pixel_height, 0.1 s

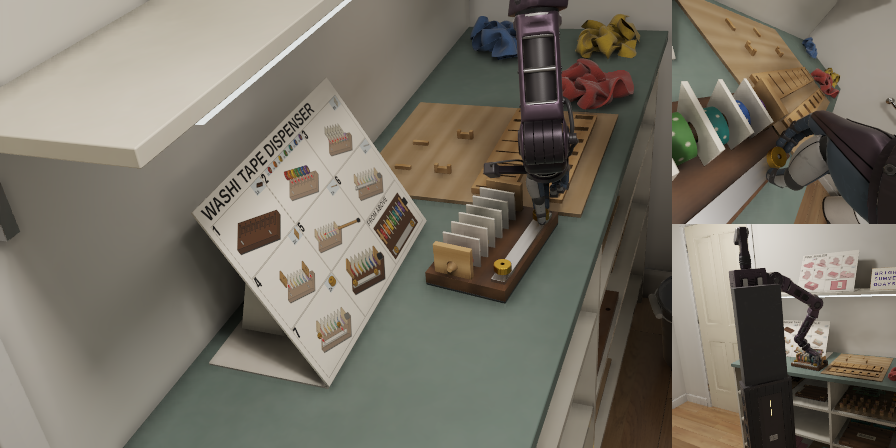R 232 740 1151, 5 100 -1, 20 0 98, 29, tips 12 18 105, 20 60 105, 5 60 105, -8 34 55, -18 33 50. Base. Camera 785, -7 53 85, 99 14 0

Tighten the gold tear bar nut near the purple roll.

Rt500500500i500500500m500500500r500500500l501500499 B500500500
